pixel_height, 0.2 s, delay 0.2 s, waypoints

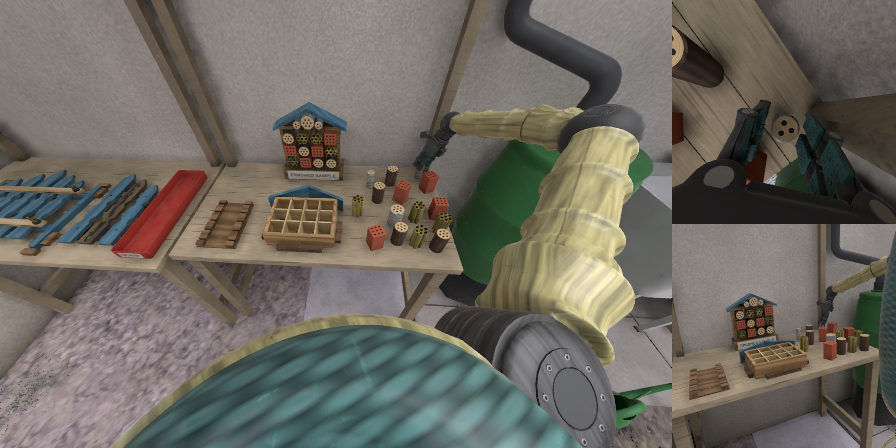R 406 647 922, -17 95 25, 82 0 57, 46. Head -26 49. Camera 737, -1 77 64, 100 2 0

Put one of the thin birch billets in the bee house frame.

R421162090500499500478 E500500
